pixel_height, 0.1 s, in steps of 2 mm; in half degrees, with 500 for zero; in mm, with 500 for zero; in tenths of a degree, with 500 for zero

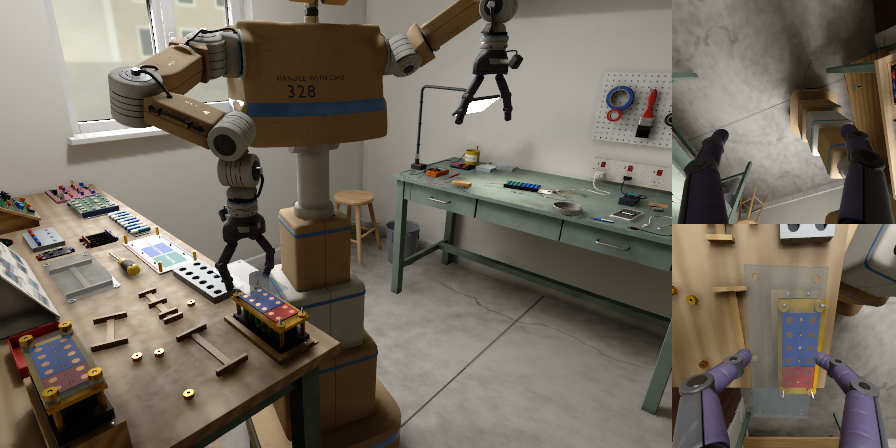R -187 435 796, 0 100 0, 74 0 67, 71, tips 0 -45 146, 0 42 147. L 355 129 1030, 0 100 0, -91 0 -41, 126, tips 0 75 146, 0 -74 147. Base. Camera 1371, 0 36 93, 100 0 0

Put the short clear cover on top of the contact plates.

R262278466500497500485t500509499i500488499 L484116621500500500500 B500500500
